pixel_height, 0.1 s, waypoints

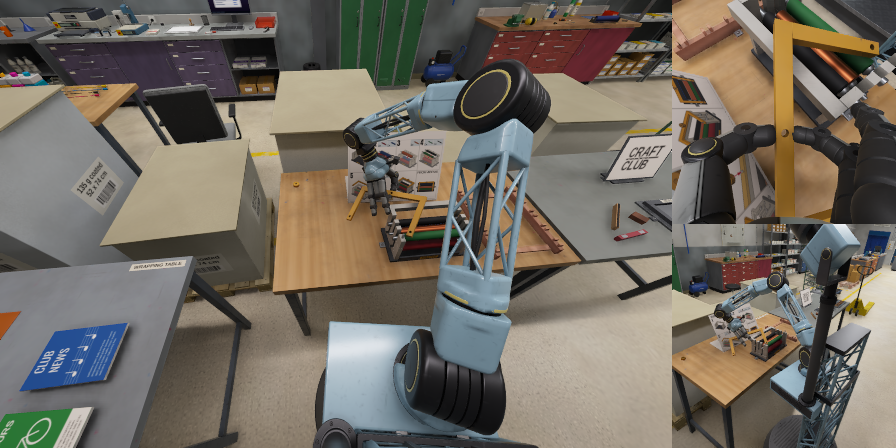R 228 644 653, 54 77 -33, -57 5 -82, 15, tips 0 -20 155, 30 96 176, 0 18 160, -30 105 172. Base. Head 3 52. Camera 769, 0 79 62, 100 0 0

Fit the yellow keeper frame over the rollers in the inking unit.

R391193132499500500486t500515492i500500500m500472481r500502498 B500500500 E502501
